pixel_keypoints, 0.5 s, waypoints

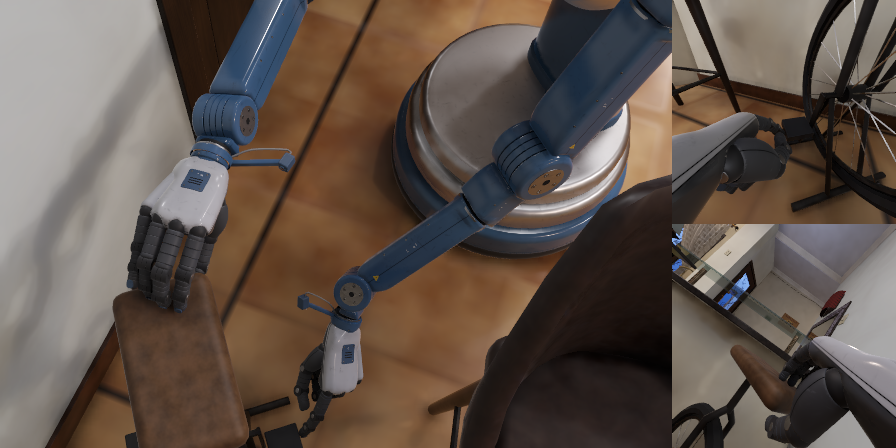R -227 98 1074, -22 94 27, -15 24 -96, 65, tips 21 23 176, 29 108 178, 6 110 178, -18 106 173, -39 128 155. L -81 360 1544, -59 49 64, -30 -87 39, 0, tips 46 -111 134, 40 -159 171, 8 -57 91, -14 -53 84, -31 -53 77. Camera 1708, 2 -45 -89

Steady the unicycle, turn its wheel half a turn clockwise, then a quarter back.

R362485498358584493341608507t504517498i500492499m500494499r500500500l500501500 L488688508455711508456724507t500500500i504507503m500500500r500500500l500500500
